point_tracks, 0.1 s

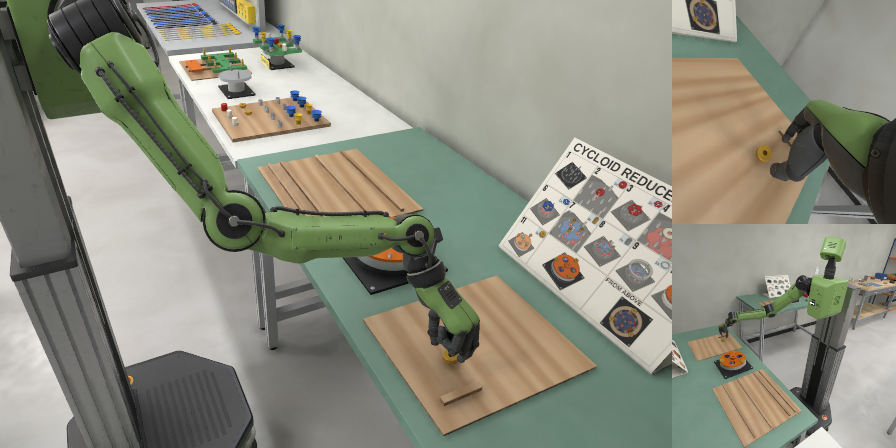R 199 218 887, -4 84 53, 72 40 -57, 24, tips 15 20 125, 15 74 125, 6 44 74, -10 40 66. Base. Camera 1570, 2 -83 -56
0: (459.8, 294.2, 0.822)
1: (437.4, 339.8, 0.899)
2: (458.5, 353.2, 0.874)
3: (0.015, 0.020, 0.125)
4: (0.015, 0.074, 0.125)
5: (0.006, 0.044, 0.074)
6: (-0.010, 0.040, 0.066)
base: (0.000, 0.000, 0.000)

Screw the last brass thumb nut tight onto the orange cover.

0: (460.3, 295.1, 0.827)
1: (437.9, 340.1, 0.904)
2: (459.1, 353.2, 0.880)
4: (0.015, 0.073, 0.125)
6: (-0.010, 0.040, 0.065)
